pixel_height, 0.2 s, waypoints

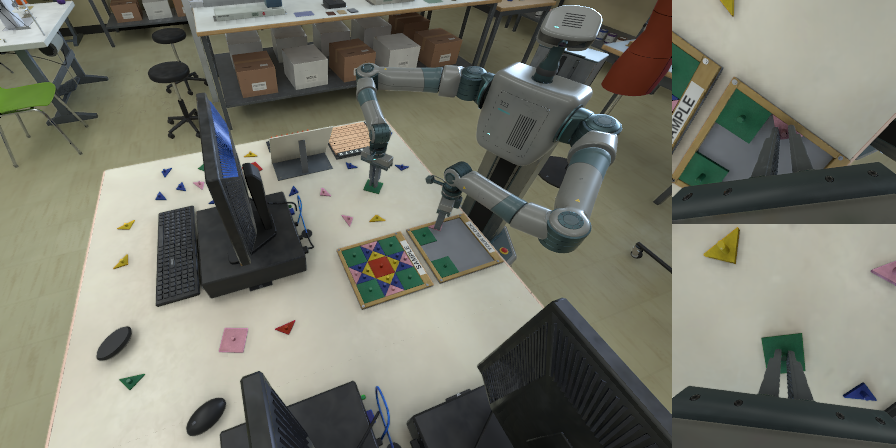R 173 938 1040, 0 100 0, -81 0 59, 11. L 411 932 795, 0 100 0, 43 0 90, 17. Base. Camera 959, 0 76 65, 100 0 0

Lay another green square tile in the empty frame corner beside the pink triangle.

R373181033500499500495 L438221040500500500500 B500500500
